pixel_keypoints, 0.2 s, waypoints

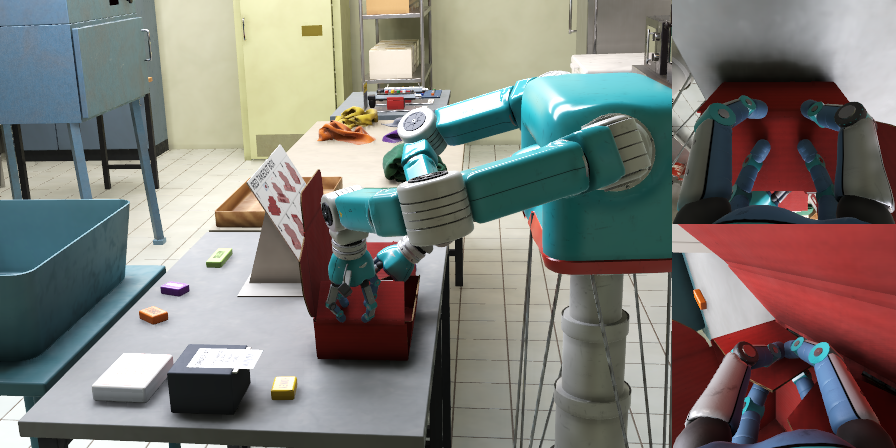R 57 146 1919, -71 66 24, 44 68 -58, 1, tips 0 -6 122, 6 0 122, 0 8 124, -7 0 122. L 34 153 1641, 8 84 53, -79 38 -48, 45, tips 0 30 123, 29 0 123, 0 -29 123, -28 0 123. Base. Camera 714, -4 -96 -28

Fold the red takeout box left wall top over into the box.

R567554502525606501527612503t500528475i465500462m500459457r536500463 L514541517503637509533616511t500500500i500500500m500499500r500500500 B500500500
